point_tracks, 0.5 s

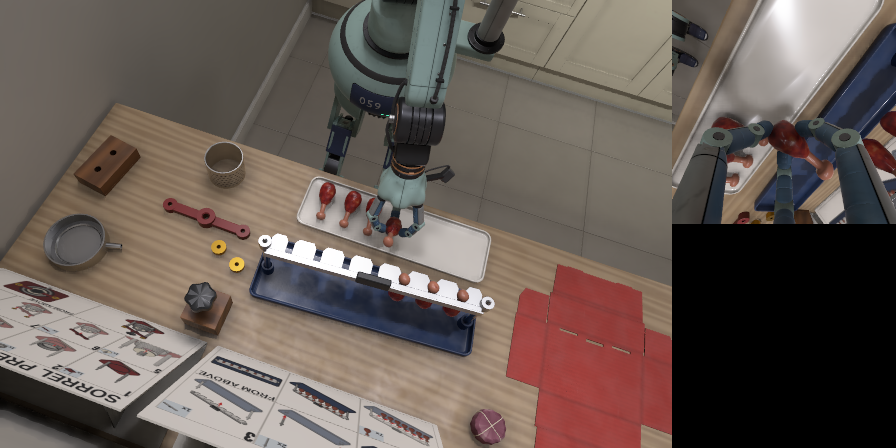R 115 1 958, -7 66 75, -20 73 -66, 29, tips 0 -23 145, 19 12 146, -19 11 145. Base. Camera 910, 9 -45 -89
0: (403.2, 179.8, 0.868)
1: (394.2, 214.6, 0.974)
2: (391.2, 232.4, 0.942)
3: (0.000, -0.023, 0.145)
4: (0.019, 0.012, 0.146)
5: (-0.019, 0.011, 0.145)
base: (0.000, 0.000, 0.000)

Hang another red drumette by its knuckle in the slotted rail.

0: (396.8, 177.9, 0.886)
1: (386.8, 230.9, 0.955)
2: (387.0, 239.0, 0.924)
3: (0.000, 0.007, 0.127)
4: (-0.018, -0.011, 0.117)
5: (0.014, -0.009, 0.119)
